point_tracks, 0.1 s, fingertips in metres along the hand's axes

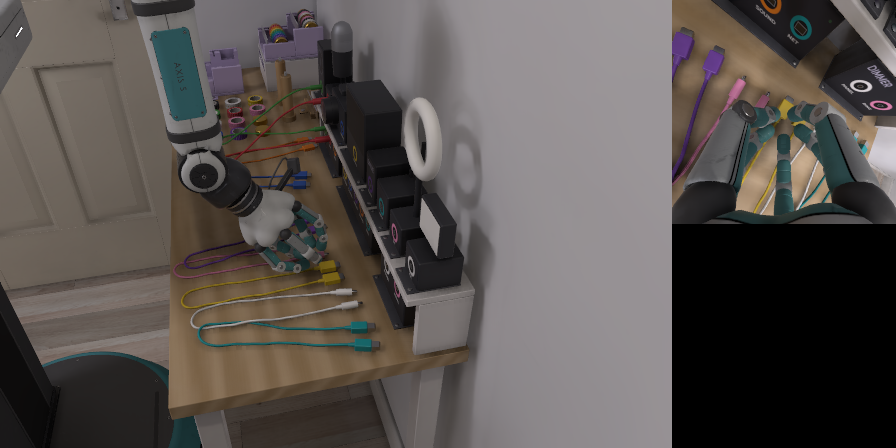R -46 48 998, 60 54 58, -2 74 -67, 26, tips 0 -21 147, 20 -6 147, 12 17 146, -13 17 146, -20 -6 147. Base. Camera 682, -2 -80 -60
0: (261.3, 212.0, 0.928)
1: (309.1, 240.5, 1.013)
2: (307.7, 261.0, 0.982)
3 thumb: (0.000, -0.021, 0.147)
4 index: (0.020, -0.006, 0.147)
5 middle: (0.012, 0.017, 0.146)
6 ring: (-0.013, 0.017, 0.146)
7 little: (-0.020, -0.006, 0.147)
base: (0.000, 0.000, 0.000)

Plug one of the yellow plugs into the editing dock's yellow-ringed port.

0: (272.0, 217.6, 0.939)
1: (318.5, 245.3, 1.024)
2: (317.4, 265.9, 0.993)
5 middle: (0.013, 0.017, 0.146)
6 ring: (-0.012, 0.017, 0.146)
